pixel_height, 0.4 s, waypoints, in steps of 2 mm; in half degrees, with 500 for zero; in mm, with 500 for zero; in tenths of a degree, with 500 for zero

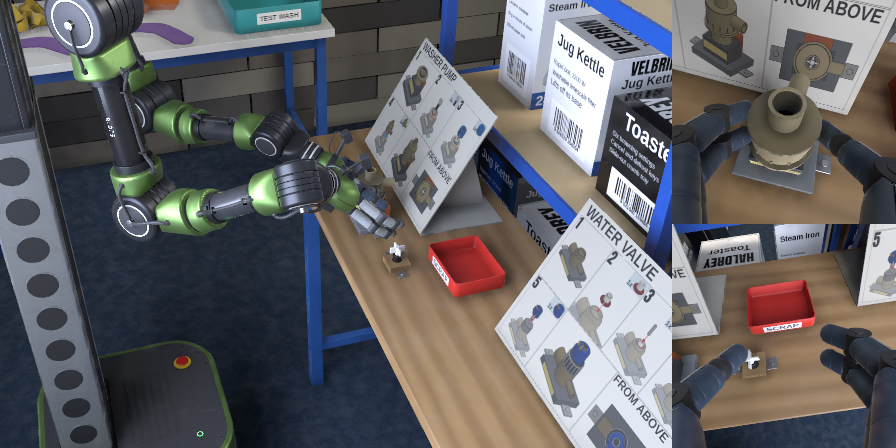R 86 877 1264, 77 62 18, 23 0 -97, 60, tips 0 -40 145, 12 38 146, -12 38 146. L 60 958 1499, 72 59 37, 45 1 -89, 48, tips 0 32 144, 12 -32 147, -12 -32 146. Base. Camera 1904, -1 58 82, 100 1 0

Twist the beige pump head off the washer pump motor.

R386214513500500500501t500500500i500500500m500500500 L367180477500478499485t500468488i500527492m500527492 B500500500
